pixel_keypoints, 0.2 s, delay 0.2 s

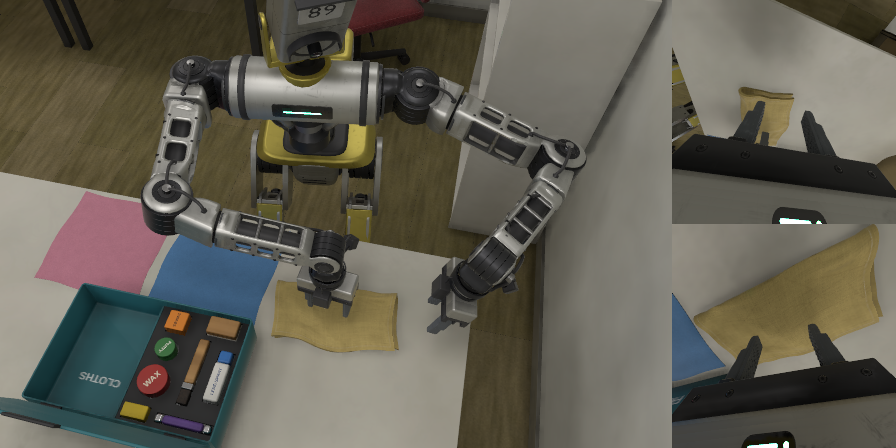R -15 168 1186, 1 57 82, 95 26 -18, 65. L 189 172 1102, -31 53 79, -12 80 -59, 52. Base. Camera 1132, 0 -57 -82

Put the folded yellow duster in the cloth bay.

R497588519477626513516633521 L635597490602662492603612491 B500500500
